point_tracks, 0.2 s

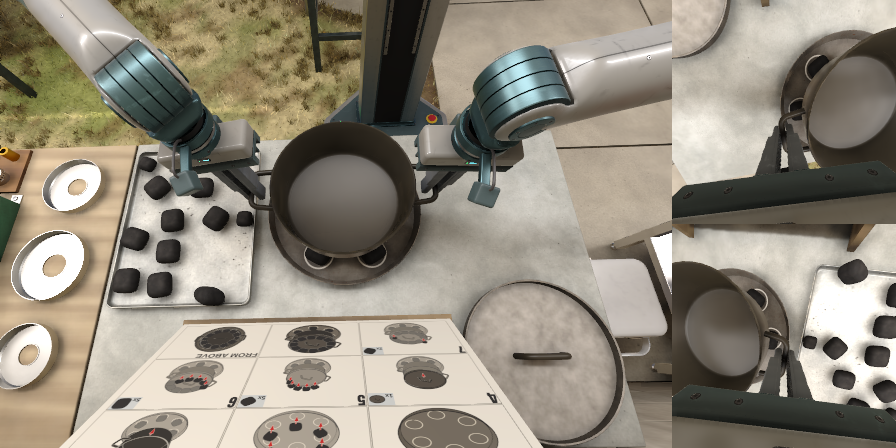R -148 -58 574, 21 33 92, -98 11 18, 10. L 172 -70 568, -4 22 97, -100 0 -4, 10. Camera 1426, -3 -34 -94
0: (217.4, 156.3, 0.464)
1: (261.4, 189.9, 0.572)
2: (246.1, 192.0, 0.577)
10: (459.0, 155.1, 0.451)
11: (422.6, 184.0, 0.567)
12: (439.0, 184.1, 0.568)

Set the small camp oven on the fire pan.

0: (216.9, 154.9, 0.465)
1: (258.4, 189.1, 0.574)
2: (248.1, 190.3, 0.578)
10: (459.2, 154.5, 0.452)
11: (425.5, 183.7, 0.568)
12: (436.5, 183.7, 0.569)
